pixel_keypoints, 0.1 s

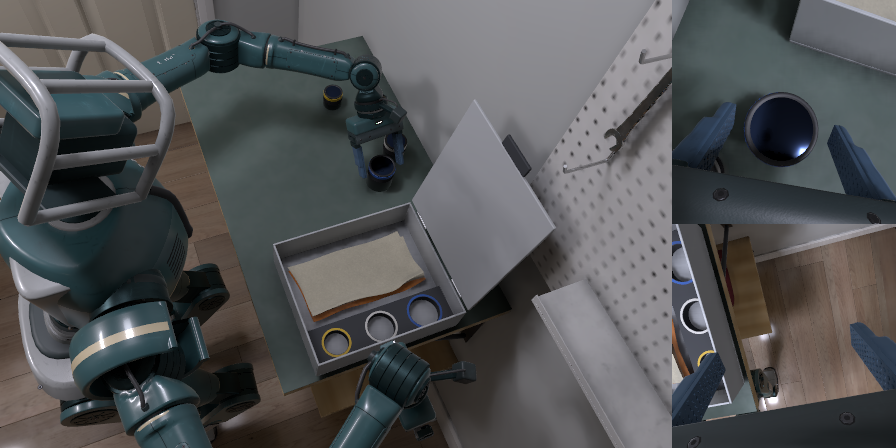R 113 265 908, 17 38 91, 36 84 -42, 110. L 99 -130 1285, 19 85 49, -90 35 -26, 81. Base. Camera 1119, 7 -48 -87

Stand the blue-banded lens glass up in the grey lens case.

R566737500 L535336501525424501564402501 B500500500
